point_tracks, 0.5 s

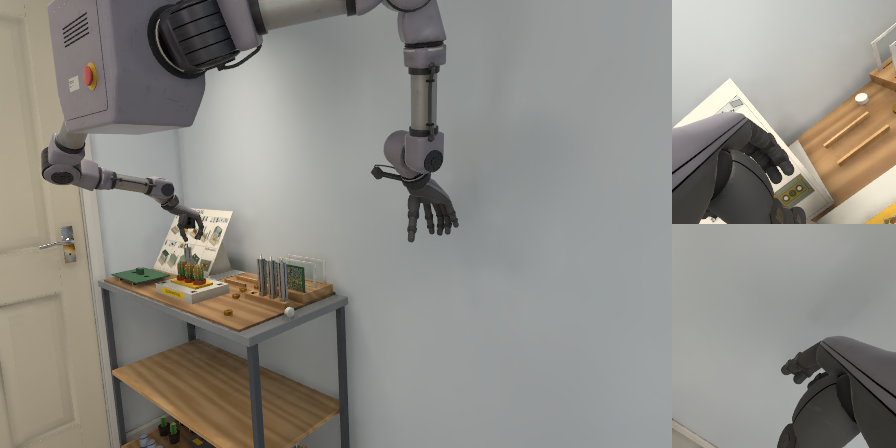R 209 22 1008, 4 99 14, 65 -13 75, 96, tips 15 -12 123, 26 105 124, 5 106 125, -16 106 122, -40 102 103. L -539 49 1584, 4 98 17, -67 16 -73, 32, tips 15 -23 124, 23 -70 126, 5 -71 126, -11 -40 66, -27 -38 60. Base. Camera 453, -4 -99 -14
0: (422.8, 181.7, 0.991)
1: (410.5, 236.1, 0.965)
2: (434.8, 228.9, 1.051)
3: (0.015, -0.012, 0.123)
4: (0.026, 0.105, 0.124)
5: (0.005, 0.106, 0.125)
6: (-0.016, 0.106, 0.122)
7: (-0.040, 0.102, 0.103)
10: (187.4, 204.2, 1.563)
11: (184.3, 237.4, 1.565)
12: (197.1, 234.8, 1.603)
13: (0.015, -0.023, 0.124)
14: (0.023, -0.070, 0.126)
15: (0.005, -0.071, 0.126)
16: (-0.011, -0.040, 0.066)
17: (-0.027, -0.038, 0.060)
base: (0.000, 0.000, 0.000)

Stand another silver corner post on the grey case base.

0: (422.7, 181.7, 0.991)
1: (410.4, 236.1, 0.965)
2: (434.7, 228.8, 1.051)
10: (191.3, 204.3, 1.553)
11: (187.5, 237.7, 1.550)
12: (200.5, 235.4, 1.589)
16: (-0.011, -0.040, 0.065)
17: (-0.027, -0.038, 0.059)
